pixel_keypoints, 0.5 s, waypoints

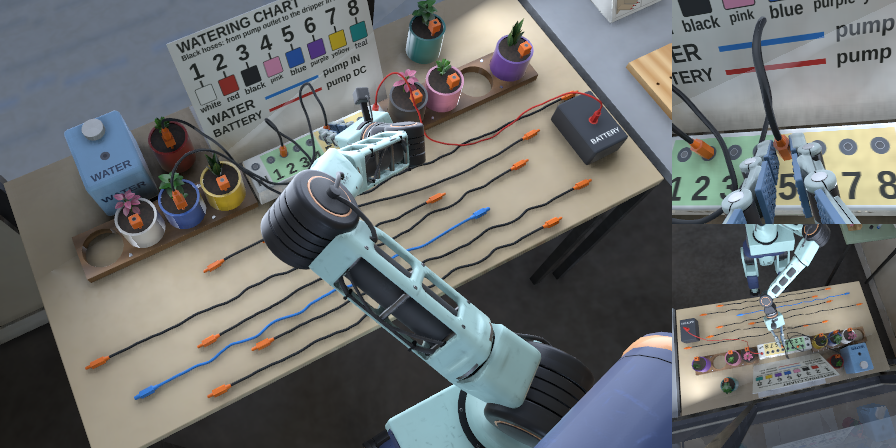R -9 -190 1264, -44 -21 87, 77 -58 25, 13. Base. Camera 1200, -1 -40 -92

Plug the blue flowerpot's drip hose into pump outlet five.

R517368515486364515494356512 B500500500
